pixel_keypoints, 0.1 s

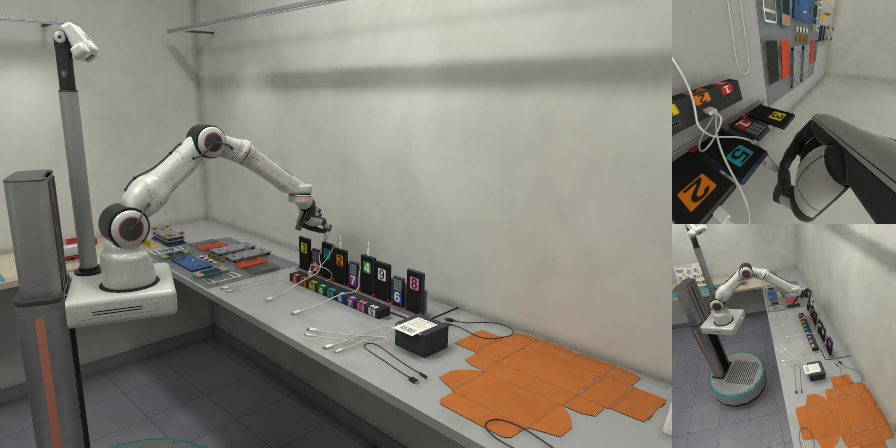R -39 28 2199, 71 44 55, -63 5 77, 0, tips 24 57 155, 27 75 157, 9 64 89, -14 61 79, -31 60 72. Base. Camera 1538, -1 -97 -24

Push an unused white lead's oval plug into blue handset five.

R468489500491509499488509499t501508496i502491495m500500500r500500500l501500500
